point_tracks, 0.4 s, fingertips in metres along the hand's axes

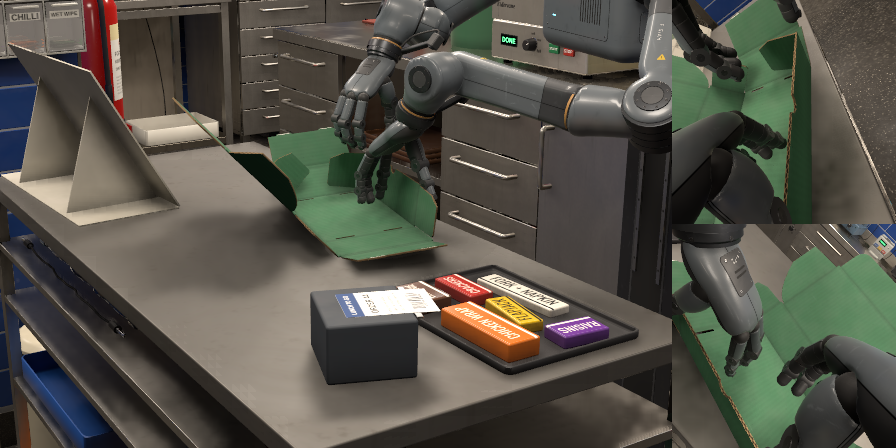R 67 -160 1940, 9 93 36, -71 31 -63, 66, tips 17 5 124, 27 87 125, 6 88 125, -16 87 121. L 111 -51 1841, 13 97 18, 75 2 -66, 96, tips 17 13 122, 29 -106 124, 6 -108 125, -18 -107 121. Base. Camera 1404, -1 -95 -30
0: (367.1, 67.3, 1.897)
1: (389.1, 127.2, 1.967)
2: (355.6, 139.7, 1.913)
3 thumb: (0.017, 0.005, 0.124)
4 index: (0.027, 0.087, 0.125)
5 middle: (0.006, 0.088, 0.125)
6 ring: (-0.016, 0.087, 0.121)
10: (392.0, 122.3, 1.818)
11: (428.6, 192.8, 1.802)
12: (374.3, 192.5, 1.879)
13 thumb: (0.017, 0.013, 0.122)
14 index: (0.029, -0.106, 0.124)
15 middle: (0.006, -0.108, 0.125)
16 ring: (-0.018, -0.107, 0.121)
base: (0.000, 0.000, 0.000)

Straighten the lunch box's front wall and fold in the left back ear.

0: (369.8, 69.2, 1.887)
1: (393.4, 128.5, 1.957)
2: (358.0, 141.6, 1.909)
4 index: (0.028, 0.087, 0.125)
6 ring: (-0.017, 0.087, 0.121)
10: (388.2, 84.7, 1.778)
11: (422.7, 156.2, 1.774)
12: (372.4, 157.2, 1.833)
13 thumb: (0.017, 0.000, 0.124)
14 index: (0.028, -0.092, 0.125)
15 middle: (0.006, -0.094, 0.125)
16 ring: (-0.017, -0.091, 0.121)
